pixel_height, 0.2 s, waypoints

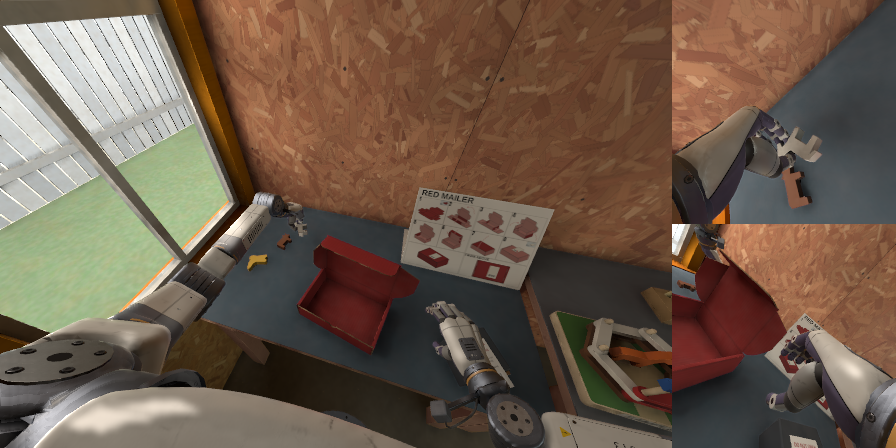R 244 579 202, -4 85 52, -7 -52 85, 65, tips 15 7 124, 21 86 126, 4 86 125, -12 87 122, -27 89 109. L -159 658 628, -1 100 1, -41 0 -91, 15, tips 16 -31 124, 22 -58 126, 4 -65 126, -12 -56 122, -27 -58 109. Camera 750, 0 72 70, 100 0 0

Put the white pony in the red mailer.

R433327170500500500501t500500500m500499501r500500500l500500500 L293232103499503500485t501483495i499509497m500506497l500501500
